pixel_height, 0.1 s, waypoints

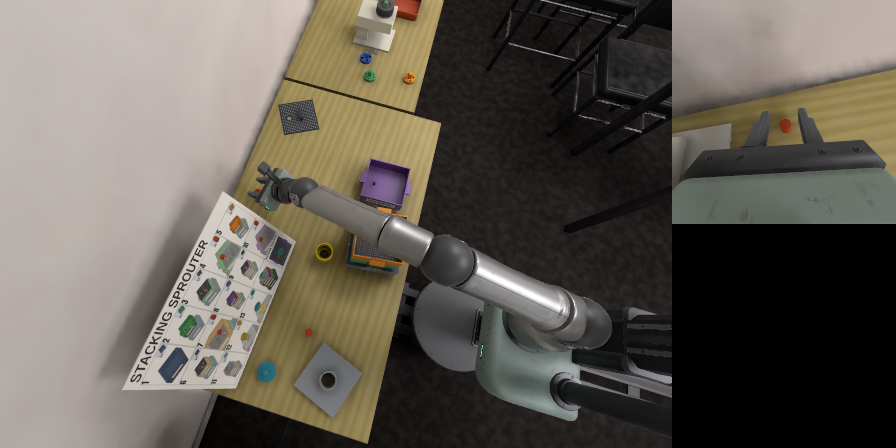R -203 848 366, -69 64 33, 43 0 90, 40. Base. Camera 906, 4 96 29, 100 -4 0

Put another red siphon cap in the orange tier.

R258191028
